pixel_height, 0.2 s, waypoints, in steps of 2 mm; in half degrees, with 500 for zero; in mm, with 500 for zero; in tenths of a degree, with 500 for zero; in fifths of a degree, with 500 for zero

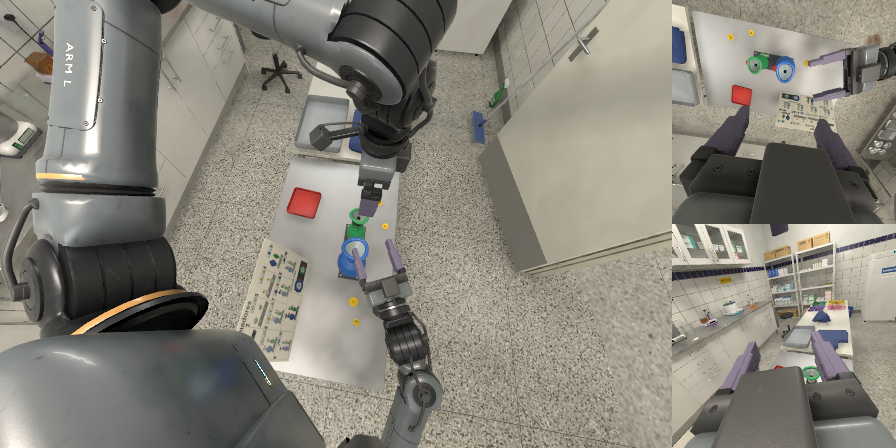R 87 551 164, -27 0 96, 96 0 27, 74. L 65 394 241, 0 100 0, -18 0 -98, 94. Base. Head 49 67. Camera 1861, 0 92 39, 100 0 0

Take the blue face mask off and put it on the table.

R371250649500500500500 L368189727 B500500500 E499500
